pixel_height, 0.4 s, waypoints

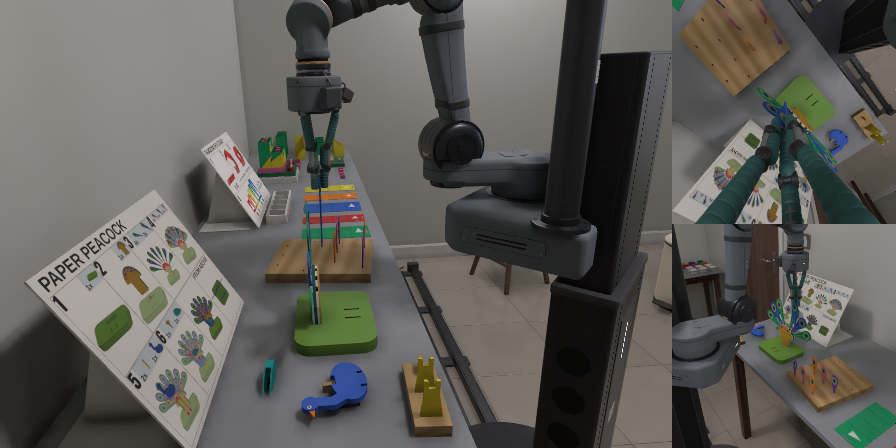R -44 208 878, -1 100 1, 100 1 1, 8. Base. Camera 476, -1 32 95, 100 4 0

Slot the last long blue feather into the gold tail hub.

R307176297499496499498 B500500500
